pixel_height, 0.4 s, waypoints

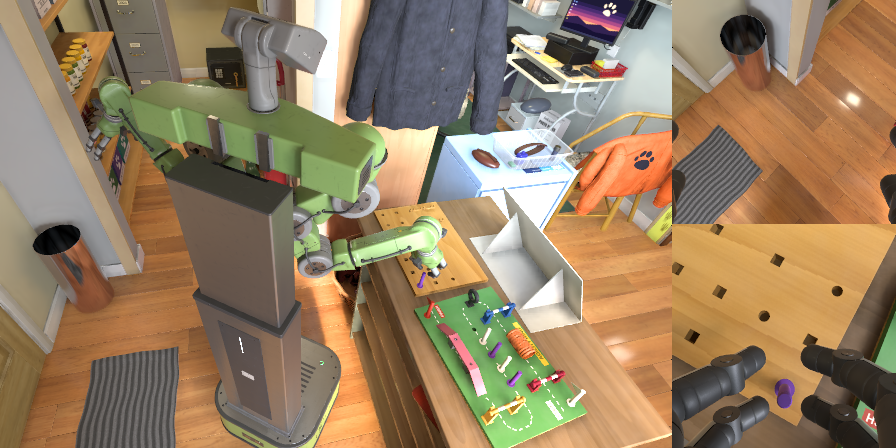R 362 978 815, 30 91 30, 72 -1 -69, 21, tips 18 -19 146, 18 19 146, -18 19 146, -18 -18 147. L -699 780 1128, -41 87 28, 56 0 83, 126, tips 18 74 147, 18 -74 147, -18 -74 147, -18 74 147. Base. Camera 1093, 4 70 71, 100 -6 0

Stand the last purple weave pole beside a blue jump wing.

R426269090501500501499i500500500m500500500r500500500 L113142314 B500500500
